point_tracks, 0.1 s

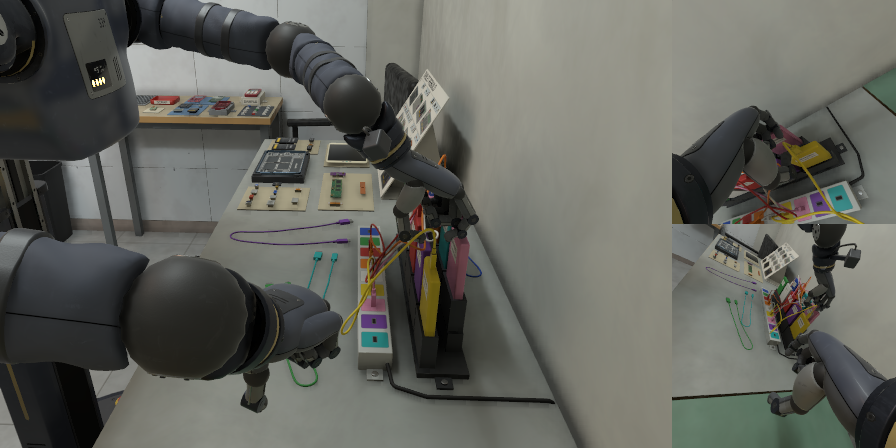R -53 143 507, 0 77 64, 48 -56 68, 44, tips 15 7 120, 15 87 121, 6 44 74, -10 40 66, -21 39 59. L 135 27 712, 5 91 41, -100 6 -2, 13, tips 17 -28 106, 17 -68 108, 6 -44 73, -10 -41 66, -22 -39 59. Base. Camera 1265, 1 -90 -44
0: (271.6, 282.6, 0.431)
1: (263.3, 392.9, 0.485)
2: (298.8, 344.1, 0.529)
3: (0.015, 0.007, 0.120)
4: (0.015, 0.087, 0.121)
5: (0.006, 0.044, 0.074)
6: (-0.010, 0.040, 0.066)
7: (-0.021, 0.039, 0.059)
10: (435.0, 159.2, 0.664)
11: (420.9, 243.3, 0.712)
12: (444.3, 241.8, 0.713)
13: (0.017, -0.028, 0.106)
14: (0.017, -0.068, 0.108)
15: (0.006, -0.044, 0.073)
16: (-0.010, -0.041, 0.066)
17: (-0.022, -0.039, 0.059)
base: (0.000, 0.000, 0.000)

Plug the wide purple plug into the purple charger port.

0: (271.4, 282.7, 0.431)
1: (263.1, 392.9, 0.486)
2: (298.5, 344.2, 0.529)
3: (0.015, 0.006, 0.120)
5: (0.006, 0.044, 0.073)
10: (429.4, 137.2, 0.659)
11: (416.2, 223.2, 0.708)
12: (438.3, 221.8, 0.708)
13: (0.017, -0.029, 0.106)
14: (0.017, -0.065, 0.108)
15: (0.006, -0.044, 0.074)
16: (-0.010, -0.041, 0.065)
17: (-0.021, -0.040, 0.058)
